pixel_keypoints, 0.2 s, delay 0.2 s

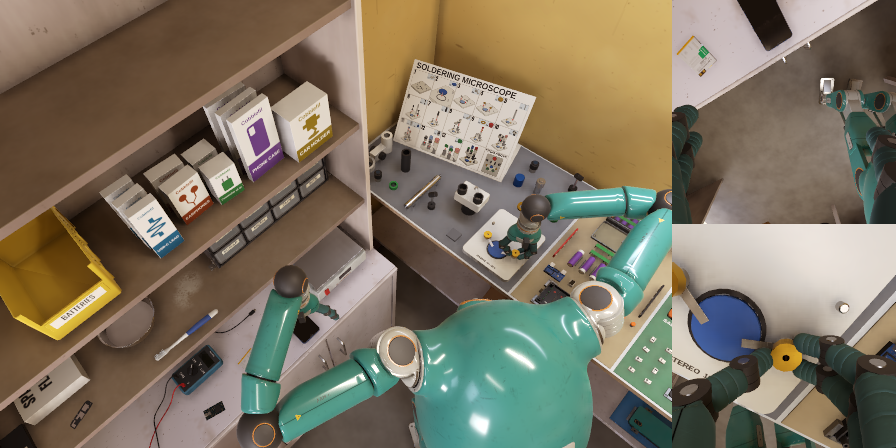R 544 87 1448, 8 55 83, 99 8 -15, 14, tips 0 -16 145, 12 15 146, -12 14 146. L -75 251 1216, 9 54 83, 98 -21 3, 126, tips 0 75 145, 12 -74 147, -12 -74 147. Base. Camera 1350, -9 -54 -84

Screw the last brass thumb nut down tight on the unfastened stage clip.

R688508500675536502680544498t500527486i500481492m500480491 L462617500 B500500500
